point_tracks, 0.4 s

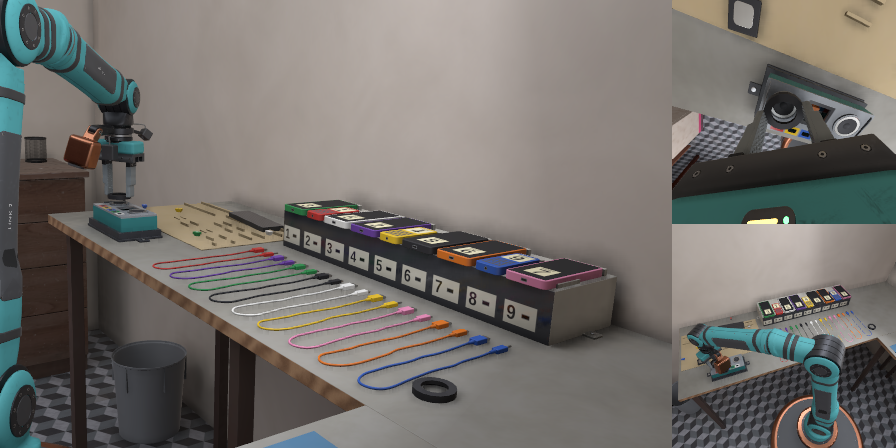R -521 -80 1637, -5 98 20, 95 11 -31, 50. Camera 360, 5 -98 -20
0: (117.7, 139.8, 1.613)
1: (106.1, 188.5, 1.648)
2: (130.8, 191.2, 1.626)

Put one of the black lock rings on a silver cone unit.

0: (117.8, 144.9, 1.616)
1: (107.2, 193.5, 1.650)
2: (129.9, 196.2, 1.629)
